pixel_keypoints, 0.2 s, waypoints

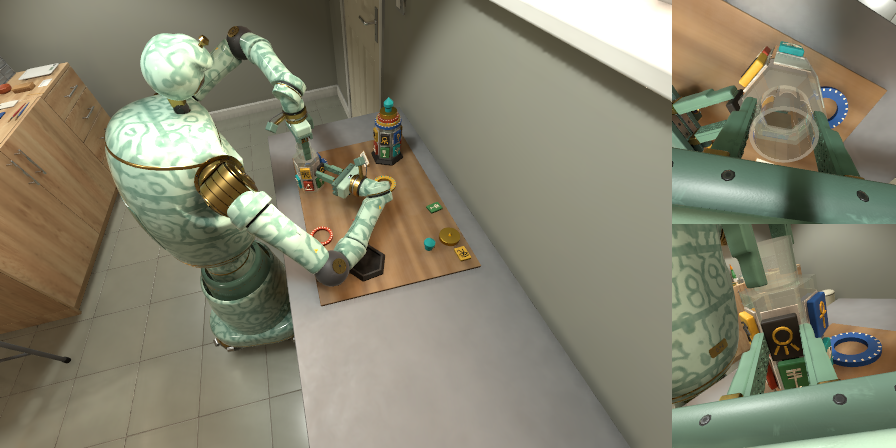R -43 -176 1014, -83 -40 39, 55 -69 47, 31. L -104 -238 996, 11 61 78, -42 -68 60, 52. Base. Camera 787, -11 -62 -78

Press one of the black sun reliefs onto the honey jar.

R514437506482421513484416498 L461344504465384501472399507 B500500500
